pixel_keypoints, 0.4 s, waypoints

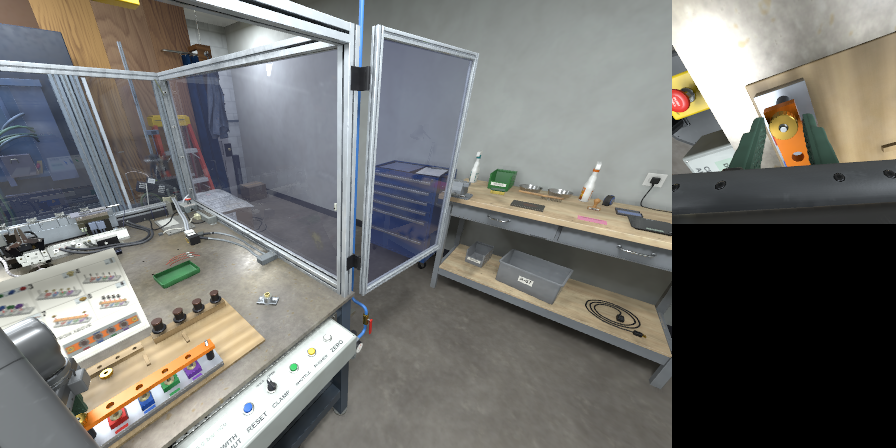R -553 416 539, 0 91 42, -55 -35 76, 37. Base. Camera 707, 0 -91 -42

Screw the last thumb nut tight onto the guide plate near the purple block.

R213723495237797497241762494 B500500500
